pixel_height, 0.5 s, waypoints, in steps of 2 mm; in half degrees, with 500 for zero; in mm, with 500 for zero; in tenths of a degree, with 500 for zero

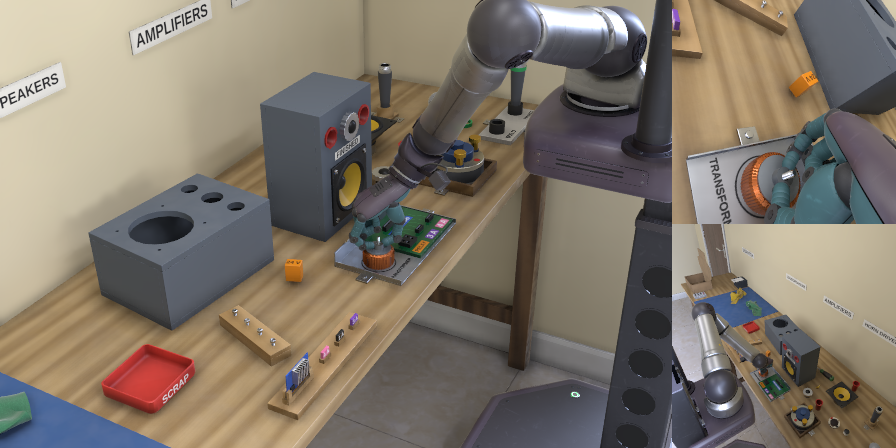R 44 860 1351, 0 100 0, -97 0 -26, 5, tips 17 31 107, 18 59 107, 6 45 62, -10 43 56, -22 42 51. Base. Camera 1691, -2 51 86, 100 3 0

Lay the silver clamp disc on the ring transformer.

R376243421500500500509t499492501i499508500m500500502r500499502l500499501 B500500500
